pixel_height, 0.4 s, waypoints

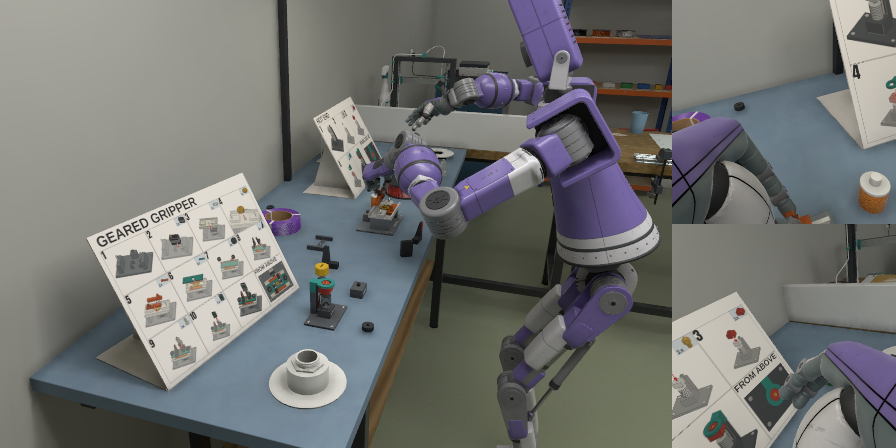R 267 432 1895, -70 71 -2, -3 0 100, 83, tips 15 -2 124, 24 95 125, 7 96 125, -10 40 66. L 131 559 1569, 13 91 40, 95 0 -31, 0, tips 16 -37 124, 16 -54 125, 6 -45 66, -10 -42 58. Base. Camera 657, 0 39 92, 100 0 0

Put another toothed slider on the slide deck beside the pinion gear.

R412123226500500500499t500500500i500500500m500500500r500500499 L378192091500500500500t501495498i501505498m500501500r500500501 B500500500
